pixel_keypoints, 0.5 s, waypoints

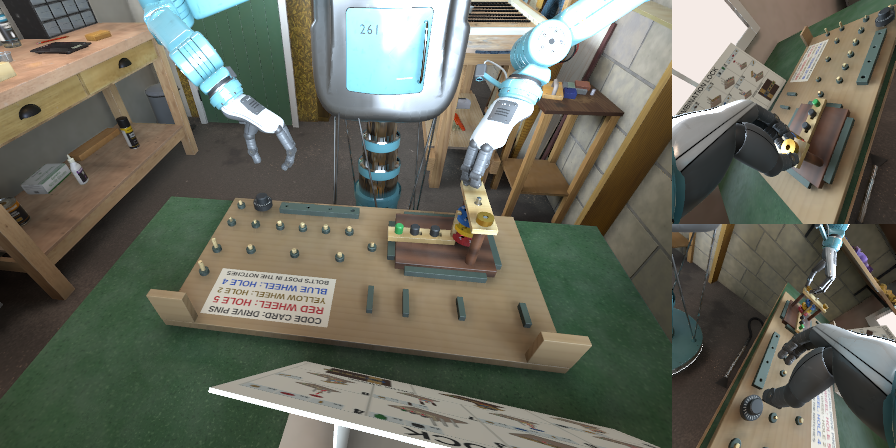R -136 -135 708, 3 75 66, 95 19 -25, 52, tips 15 13 124, 24 80 125, 7 80 125. L 260 -89 623, 4 75 66, 62 -54 57, 17, tips 15 -32 124, 24 -64 126, 6 -62 124. Base. Camera 1306, -3 -75 -66

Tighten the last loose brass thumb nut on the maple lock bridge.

R425319501418399502452406499t500499500i500500500m500500500 L656334499642425489633429512t501488496i498511497m500506498 B500500500
